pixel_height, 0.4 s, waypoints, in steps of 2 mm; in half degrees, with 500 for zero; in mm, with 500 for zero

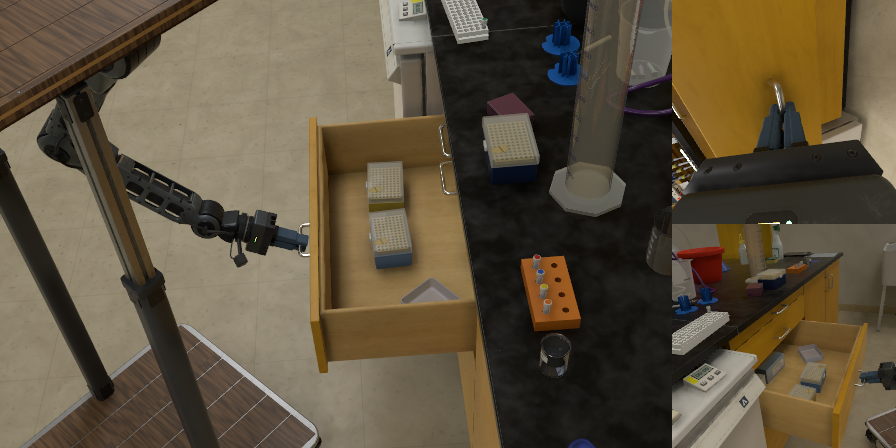R -220 1521 1422, 93 37 -7, -37 93 -1, 9. Camera 2118, -7 72 69, 100 9 0

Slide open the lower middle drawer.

R276245299499501499491
